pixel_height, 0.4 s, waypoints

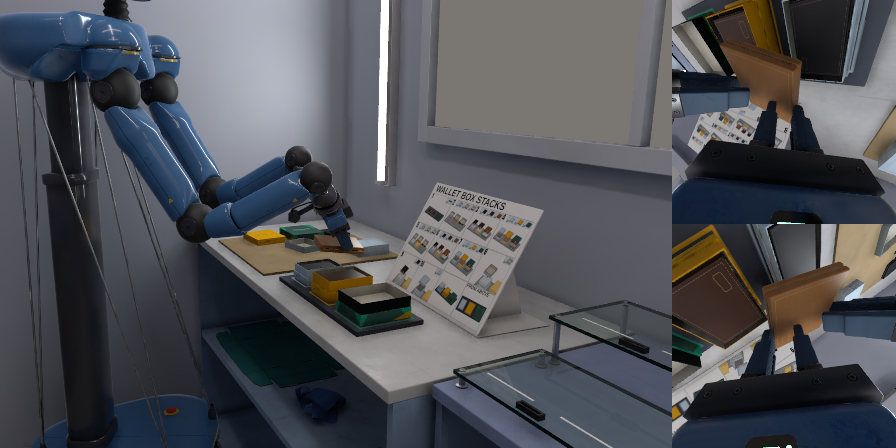R 24 375 1534, 30 78 54, -31 -46 83, 28. L 6 370 1618, 48 80 -36, -2 42 91, 23. Base. Camera 513, 0 21 98, 100 -1 0

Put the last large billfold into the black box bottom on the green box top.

R340246145500501497498 L333235152498499503498 B500500500
